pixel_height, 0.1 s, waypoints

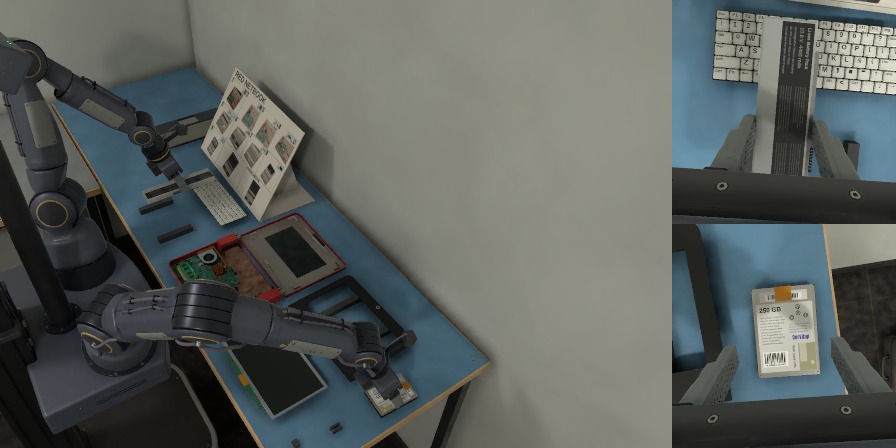R 162 1103 669, 30 93 18, 51 0 -86, 84. L -395 1061 1283, 28 94 20, 57 0 -82, 50. Base. Camera 1160, 3 68 73, 100 -5 0

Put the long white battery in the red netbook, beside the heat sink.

R385384057501500500500 L186187099500518500491 B500500500
